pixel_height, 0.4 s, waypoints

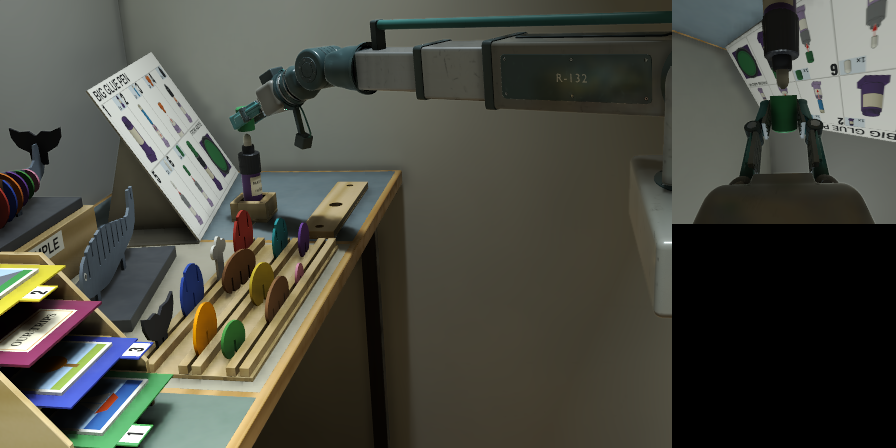R -191 348 1701, -66 46 59, -67 0 -74, 31. Base. Camera 540, -2 32 95, 100 7 0

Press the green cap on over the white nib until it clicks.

R247133162500500500469 B500501500
